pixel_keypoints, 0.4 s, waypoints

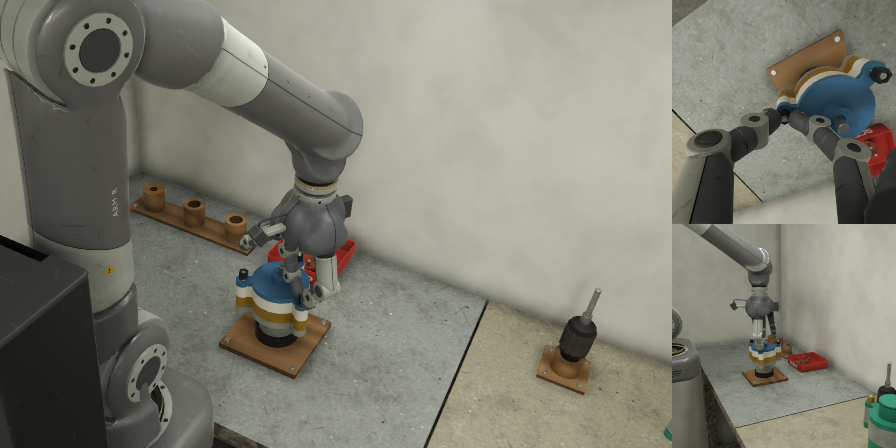R -48 100 1063, -11 81 58, -58 -53 63, 7, tips 0 -15 175, 30 126 155, 0 15 178, -30 126 156. Camera 853, 11 -81 -58

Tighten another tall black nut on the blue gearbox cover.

R475502501466604501468592500t500504501i500499501m500490498r500500500
